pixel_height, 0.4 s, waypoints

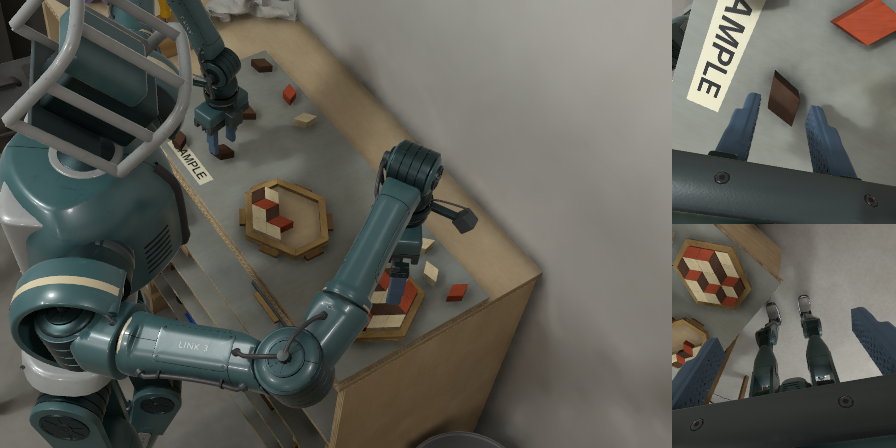R 178 1131 853, 0 100 0, -3 0 -100, 110. L -116 1473 1406, 0 100 1, 64 -1 77, 40. Base. Camera 1527, 6 77 63, 100 -8 0

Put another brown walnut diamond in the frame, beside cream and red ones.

R393262396 L221145040500500500481 B500500500
